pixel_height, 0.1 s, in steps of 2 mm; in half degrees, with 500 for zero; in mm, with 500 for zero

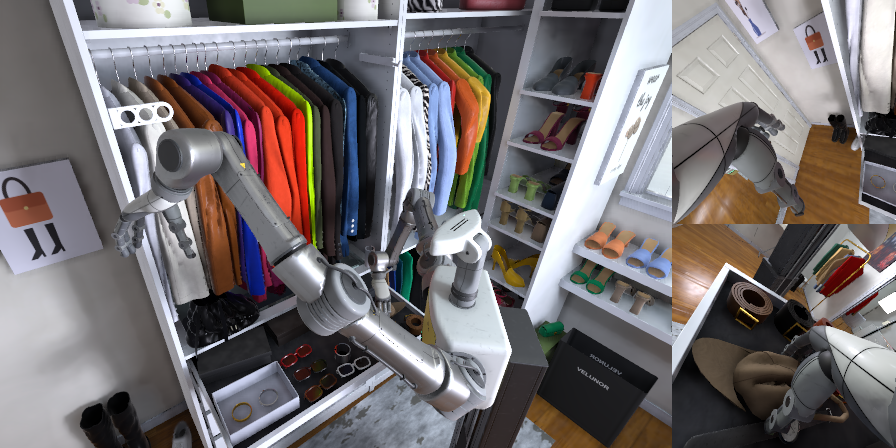R 211 1210 1246, -8 100 -2, 19 0 -98, 91, tips 9 -6 133, 25 100 136, 7 102 135, -11 97 131. L -339 414 597, 0 100 0, 99 0 -16, 104, tips 9 10 133, 25 -112 135, 6 -113 135, -11 -113 131. Camera 1234, 0 52 86, 100 0 0

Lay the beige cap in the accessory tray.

R381309012500500500501t500499501i500501500m500501500r500500500 L162246410500500500500
